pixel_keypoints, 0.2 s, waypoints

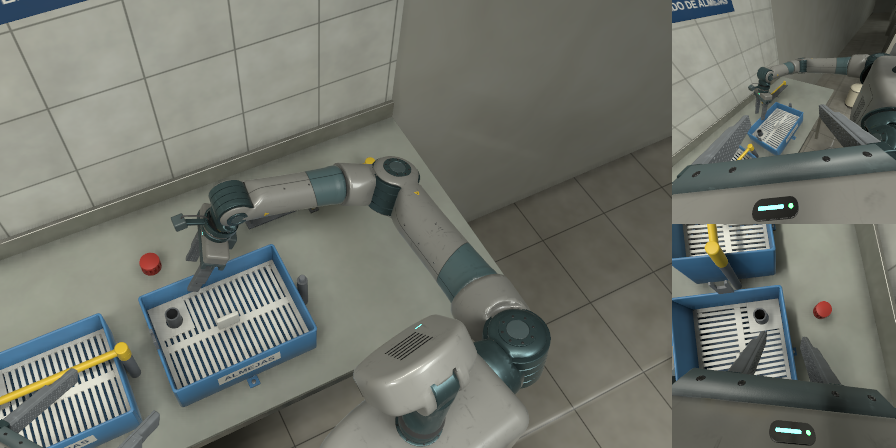R -306 102 1499, -42 55 72, -16 -83 53, 63. L -312 244 963, 40 -42 81, 90 36 -26, 128. Base. Camera 1454, 2 -55 -84

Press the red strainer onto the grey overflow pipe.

R351502519331567519338513522 L210850500318797500232728500 B500500500
